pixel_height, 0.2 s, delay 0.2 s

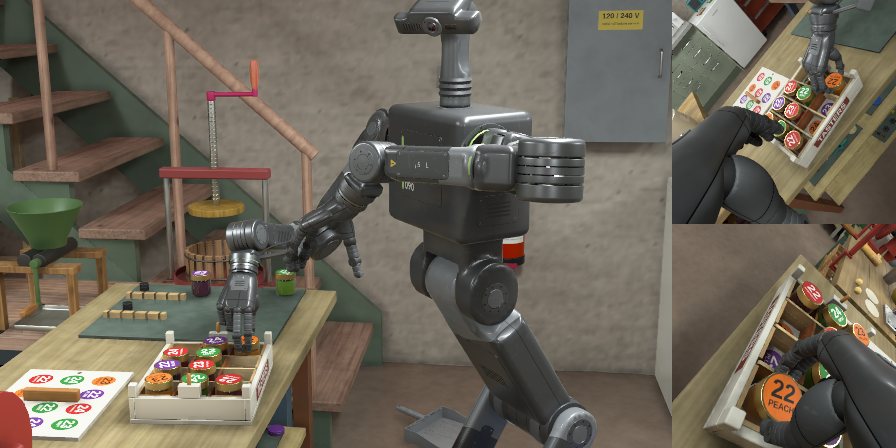R -194 669 1795, -1 100 0, -11 0 -99, 44, tips 15 16 124, 24 75 125, 6 76 125, -11 42 56, -22 42 51. L -22 448 1563, 0 100 0, 87 0 -49, 96, tips 15 12 123, 21 -106 124, 4 -106 125, -13 -107 122, -28 -104 102. Base. Camera 740, 0 23 97, 100 2 0

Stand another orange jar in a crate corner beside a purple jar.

R246341068500500500463t501520496i499490498m500490498r500500500l501499501
